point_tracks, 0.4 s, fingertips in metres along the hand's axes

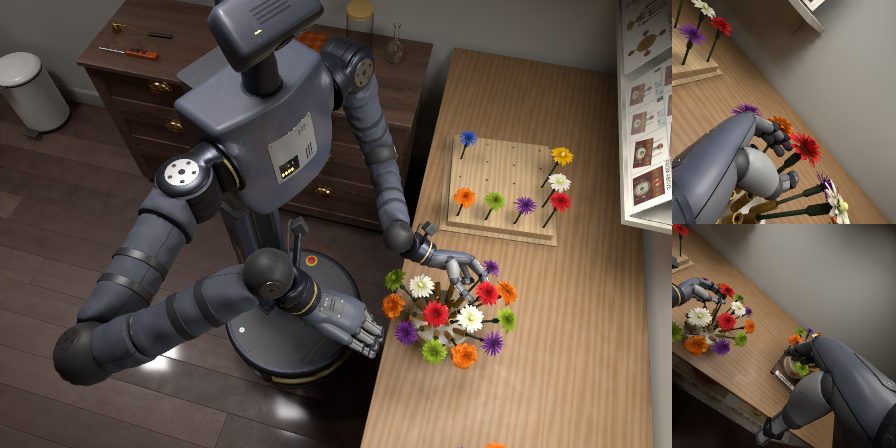R 11 180 876, 1 54 84, 98 16 -11, 96, tips 15 -12 123, 21 106 124, 4 106 125, -13 107 122, -28 104 102. L 324 161 1161, 44 87 -23, -85 32 -42, 26, tips 14 -26 125, 24 -67 125, 7 -67 125, -10 -41 64, -21 -39 59. Base. Camera 2076, -1 -54 -84
0: (341.4, 297.9, 0.775)
1: (308.7, 320.3, 0.883)
2: (374.2, 332.7, 0.870)
3 thumb: (0.015, -0.012, 0.123)
4 index: (0.021, 0.106, 0.124)
5 middle: (0.004, 0.106, 0.125)
6 ring: (-0.013, 0.107, 0.122)
7 little: (-0.028, 0.104, 0.102)
10: (450.0, 247.0, 1.189)
11: (468.2, 296.5, 1.152)
12: (482.8, 289.0, 1.171)
13 thumb: (0.014, -0.026, 0.125)
14 index: (0.024, -0.067, 0.125)
15 middle: (0.007, -0.067, 0.125)
16 ring: (-0.010, -0.041, 0.064)
17 little: (-0.021, -0.039, 0.059)
base: (0.000, 0.000, 0.000)

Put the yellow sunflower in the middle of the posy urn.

0: (341.4, 297.5, 0.775)
1: (308.7, 320.0, 0.883)
2: (374.2, 332.4, 0.870)
10: (438.9, 228.2, 1.208)
11: (456.7, 276.4, 1.170)
12: (471.7, 268.9, 1.190)
13 thumb: (0.015, -0.025, 0.125)
14 index: (0.024, -0.068, 0.125)
15 middle: (0.007, -0.068, 0.125)
16 ring: (-0.010, -0.040, 0.066)
